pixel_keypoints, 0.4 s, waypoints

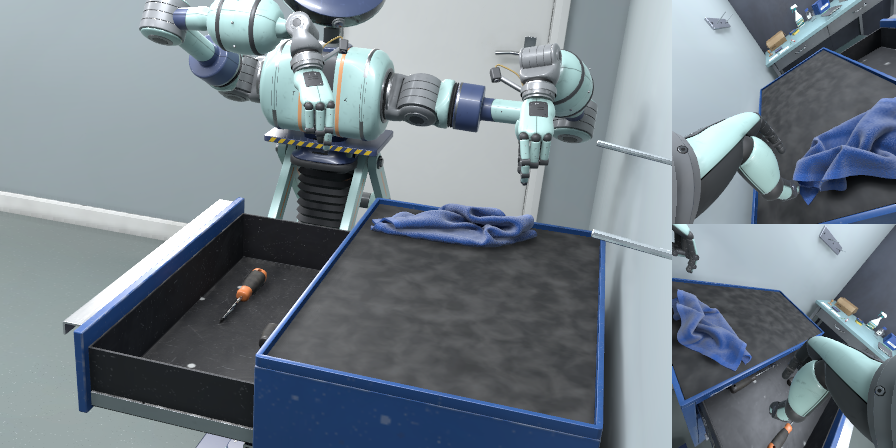R -24 -160 1641, 3 92 39, 20 38 -90, 24, tips 15 20 124, 15 74 126, 6 43 75, -10 40 66. L 350 -96 1588, -5 93 37, 12 -37 92, 29, tips 15 -16 124, 15 -77 125, 7 -44 74, -10 -40 66. Camera 779, 6 -92 -38

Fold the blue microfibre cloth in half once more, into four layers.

R541344503534428503547439503t500500500i500498500m500500500r500500500 L693329500684417499686428502t500500500i500500500m500500500r500500500
